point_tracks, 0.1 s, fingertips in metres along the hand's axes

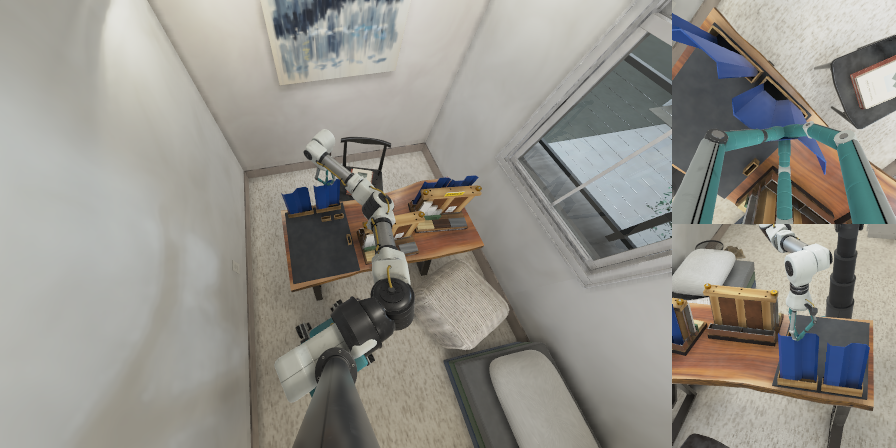R -51 -221 1210, 0 45 89, 91 -38 19, 0, tips 0 -4 198, 4 1 198, -5 4 199. Base. Camera 2014, 0 -45 -89
0: (324.7, 167.2, 1.103)
1: (323.9, 182.8, 1.208)
2: (327.3, 181.5, 1.212)
3 thumb: (0.000, -0.004, 0.198)
4 index: (0.004, 0.001, 0.198)
5 middle: (-0.005, 0.004, 0.199)
base: (0.000, 0.000, 0.000)

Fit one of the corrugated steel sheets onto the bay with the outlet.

0: (325.5, 163.4, 1.076)
1: (320.0, 181.5, 1.176)
2: (332.8, 176.6, 1.190)
3 thumb: (0.000, 0.023, 0.184)
4 index: (-0.033, -0.019, 0.175)
5 middle: (0.034, -0.020, 0.174)
